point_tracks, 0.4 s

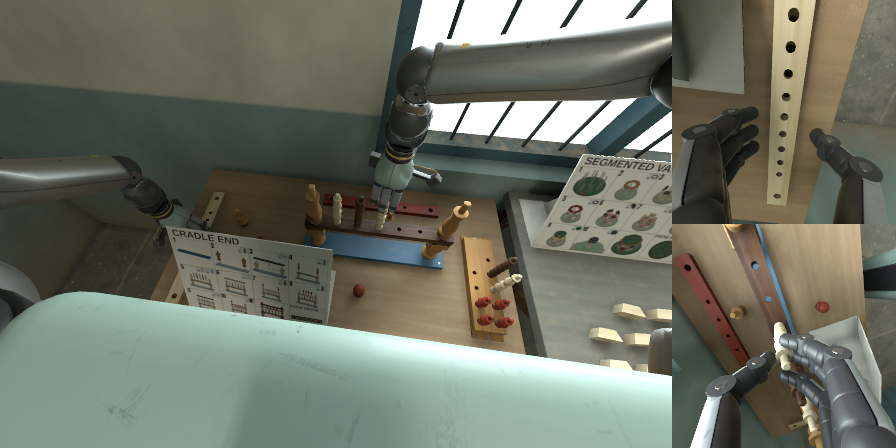R 123 -56 641, -3 57 82, -39 75 -54, 17, tips 0 -17 145, 23 4 143, 0 18 146, -23 1 142. L -476 37 849, 4 50 87, -99 -9 10, 58, tips 0 39 145, 23 -37 146, 0 -37 147, -23 -36 147. Base. Head 8 60. Camera 1543, 0 -50 -87
0: (395.1, 163.8, 0.543)
1: (386.5, 195.4, 0.651)
2: (382.2, 205.9, 0.631)
3: (0.000, -0.017, 0.145)
4: (0.023, 0.004, 0.143)
5: (0.000, 0.018, 0.146)
6: (-0.023, 0.001, 0.142)
10: (168.3, 215.0, 0.745)
11: (179.0, 233.0, 0.853)
12: (201.4, 235.3, 0.846)
13: (0.000, 0.039, 0.145)
14: (0.023, -0.037, 0.146)
15: (0.000, -0.037, 0.147)
16: (-0.023, -0.036, 0.147)
base: (0.000, 0.000, 0.000)
head: (0.136, 1.048)

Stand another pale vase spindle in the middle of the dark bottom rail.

0: (395.1, 164.3, 0.545)
1: (386.6, 195.6, 0.653)
2: (382.2, 206.3, 0.633)
3: (0.000, -0.018, 0.145)
4: (0.023, 0.005, 0.143)
5: (0.000, 0.019, 0.146)
10: (168.4, 215.0, 0.745)
11: (179.1, 233.0, 0.853)
12: (201.4, 235.2, 0.846)
16: (-0.023, -0.037, 0.146)
